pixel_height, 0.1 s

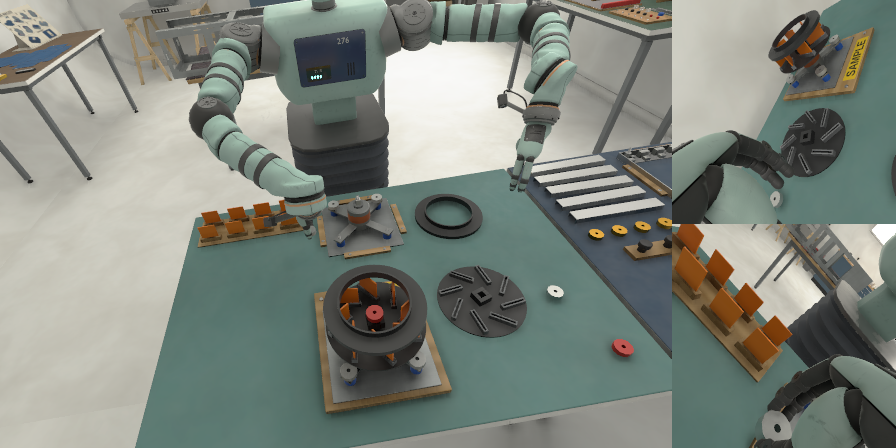R -124 564 606, 0 100 0, -13 0 99, 22, tips 13 21 104, 20 54 105, 6 56 105. L 342 472 618, 0 100 1, 39 0 92, 48, tips 12 -9 104, 20 -69 105, 5 -69 106. Base. Camera 644, -7 67 74, 99 10 0

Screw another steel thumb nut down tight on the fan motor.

R325224082500452500485t501510497i499494498m500496499 L517177172500500500501t500500500i500500500m500500500 B500500500
